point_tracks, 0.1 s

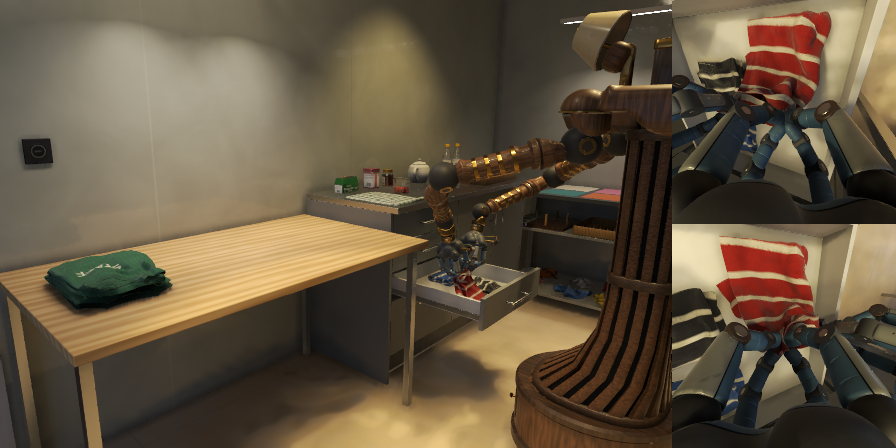R 619 209 2234, -27 95 -16, -96 -28 -3, 8, tips 0 -15 173, 13 -2 173, 0 12 172, -12 -3 171. L 551 224 2170, 29 86 42, 5 42 -91, 3, tips 0 13 174, 11 1 172, -3 -9 172, -11 2 172. Base. Camera 1319, 0 -98 -22
0: (472.2, 243.1, 2.254)
1: (469.3, 268.2, 2.234)
2: (463.6, 266.6, 2.234)
3: (0.000, -0.015, 0.173)
4: (0.013, -0.002, 0.173)
5: (0.000, 0.012, 0.172)
6: (-0.012, -0.003, 0.171)
10: (450.3, 250.0, 2.120)
11: (456.1, 273.2, 2.160)
12: (454.7, 270.6, 2.180)
13: (0.000, 0.013, 0.174)
14: (0.011, 0.001, 0.172)
15: (-0.003, -0.009, 0.172)
16: (-0.011, 0.002, 0.172)
base: (0.000, 0.000, 0.000)

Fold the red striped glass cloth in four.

0: (471.2, 244.2, 2.260)
1: (466.3, 268.9, 2.243)
2: (462.4, 267.6, 2.242)
3: (0.000, 0.004, 0.159)
4: (-0.016, 0.000, 0.150)
5: (0.000, -0.017, 0.150)
6: (0.016, 0.000, 0.151)
10: (448.8, 250.7, 2.128)
11: (453.3, 273.7, 2.172)
12: (452.1, 271.3, 2.190)
13: (0.000, -0.008, 0.158)
14: (-0.017, 0.000, 0.149)
15: (0.000, 0.019, 0.149)
16: (0.019, 0.000, 0.148)
